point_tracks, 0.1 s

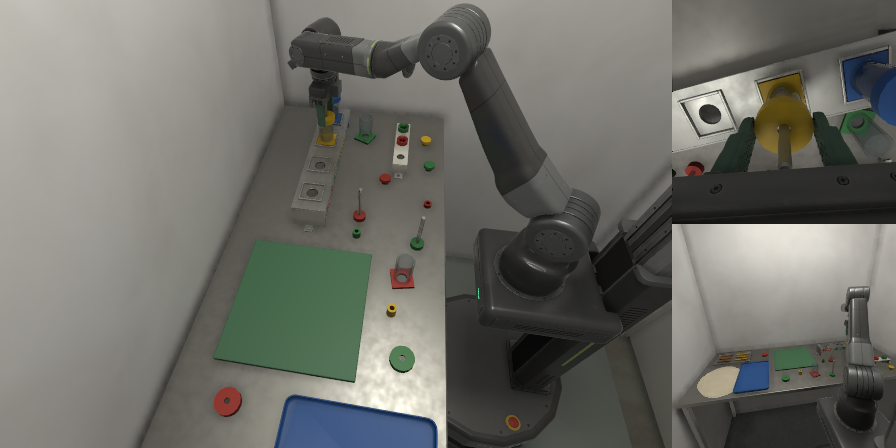R -30 -313 1093, 2 62 79, 33 -75 58, 53. Base. Camera 824, -2 -62 -78
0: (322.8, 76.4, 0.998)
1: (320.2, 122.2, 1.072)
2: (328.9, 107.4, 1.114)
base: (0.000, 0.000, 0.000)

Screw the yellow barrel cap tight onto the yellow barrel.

0: (322.7, 76.3, 0.999)
1: (315.9, 119.8, 1.079)
2: (333.4, 109.5, 1.107)
